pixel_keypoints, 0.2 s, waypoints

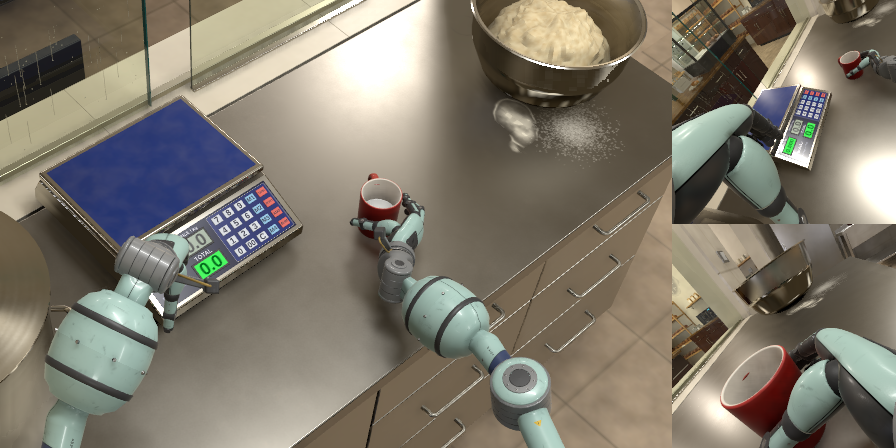R 88 -25 2153, -53 -37 77, 84 -37 40, 96, tips 15 -12 123, 21 106 124, 4 106 125, -13 107 122. L -234 97 1620, -9 64 77, -4 77 -64, 96, tips 15 12 123, 21 -106 124, 4 -106 125, -13 -107 122. Camera 1675, 8 -64 -77

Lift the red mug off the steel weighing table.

R579513502518494502568462502t500500500i500500500 L336521500333647500343551500
